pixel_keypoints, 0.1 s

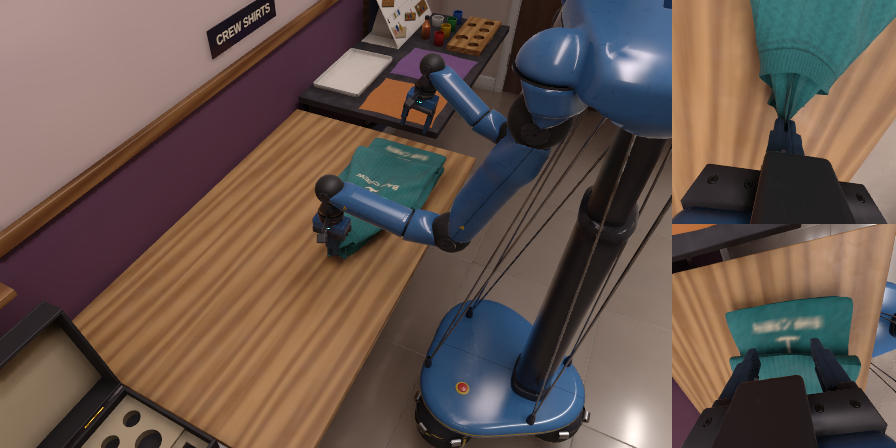R 262 -329 1704, -12 65 75, 88 42 -22, 70. L -8 71 1450, 4 71 70, 90 28 -34, 3. Base. Camera 1144, -3 -71 -70

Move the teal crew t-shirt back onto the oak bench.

L493500506498546507493543505 B500500500
